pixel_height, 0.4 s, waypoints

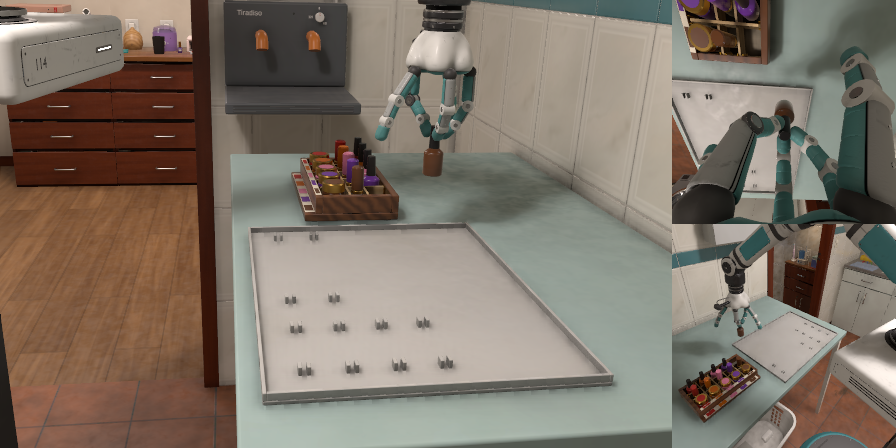R 160 222 1101, 0 100 0, 74 0 -67, 10, tips 0 -12 147, 94 -31 143, 8 11 147, -8 11 147, -94 -31 143. Base. Camera 394, 1 33 94, 100 -3 0

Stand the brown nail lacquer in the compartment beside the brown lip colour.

R391113182500500501490t500511494i495501502m494491495r507492495l504501502 B500500500
